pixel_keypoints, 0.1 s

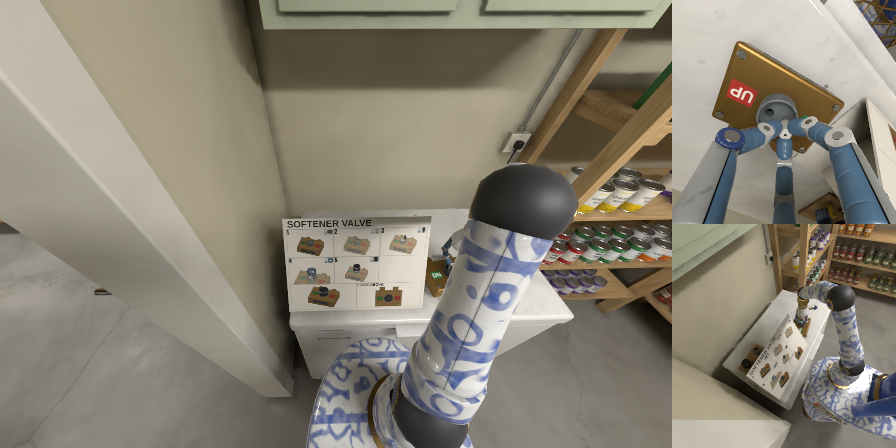R 377 128 720, -2 71 71, -98 13 -16, 9, tips 0 -11 147, 12 6 146, -11 7 146. Base. Camera 702, 0 -70 -71

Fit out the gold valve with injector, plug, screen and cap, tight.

R631523507618559505613560507t500516490i479488486m521489485 B500500500
